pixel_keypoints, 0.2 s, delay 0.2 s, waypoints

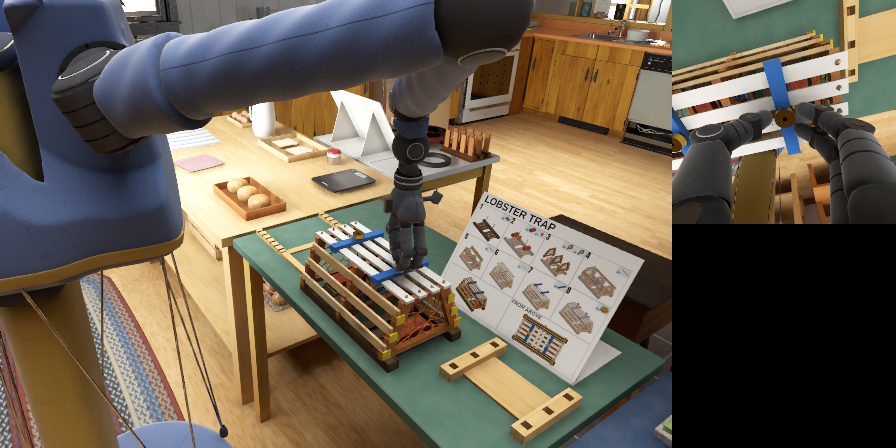R 149 79 1165, -1 90 43, 28 42 -87, 30, tips 0 -27 176, 15 25 178, -15 25 178. Camera 1575, 1 -89 -45

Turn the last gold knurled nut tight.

R567479497556549486571553511t500510500i500490500m500489500
